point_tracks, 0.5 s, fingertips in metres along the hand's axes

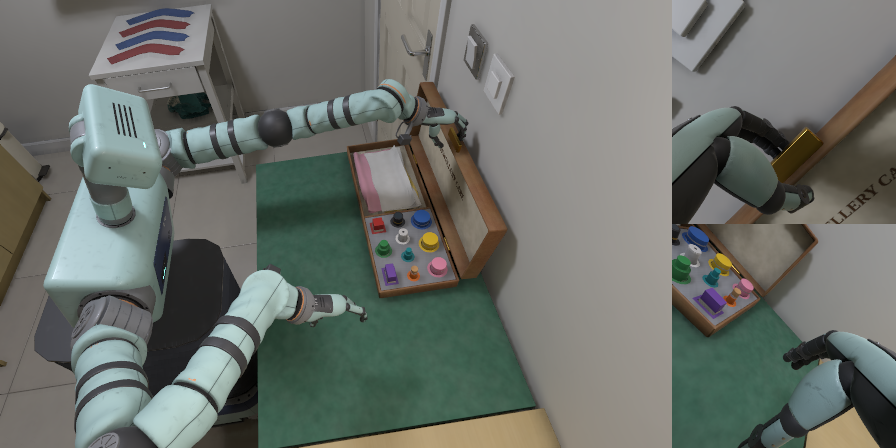R 2 192 772, 16 58 80, 98 -20 -5, 81, tips 13 -11 103, 18 88 105, 3 90 105. L 280 -205 931, 43 50 75, -89 36 28, 36, tips 12 -15 104, 17 -64 105, 4 -63 105. Base. Camera 883, -7 -60 -80
0: (325.8, 291.6, 0.676)
1: (311.9, 322.2, 0.774)
2: (360.5, 313.0, 0.770)
3 thumb: (0.013, -0.011, 0.103)
4 index: (0.018, 0.088, 0.105)
5 middle: (0.003, 0.090, 0.105)
10: (438.0, 102.9, 0.841)
11: (438.4, 143.9, 0.939)
12: (460.7, 134.3, 0.923)
13 thumb: (0.012, -0.015, 0.104)
14 index: (0.017, -0.064, 0.105)
15 middle: (0.004, -0.063, 0.105)
base: (0.000, 0.000, 0.000)

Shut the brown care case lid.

3 thumb: (0.013, -0.010, 0.103)
4 index: (0.018, 0.089, 0.105)
10: (436.3, 102.6, 0.840)
11: (438.8, 142.9, 0.936)
12: (457.1, 135.0, 0.923)
13 thumb: (0.012, -0.021, 0.104)
14 index: (0.017, -0.056, 0.105)
15 middle: (0.004, -0.058, 0.105)
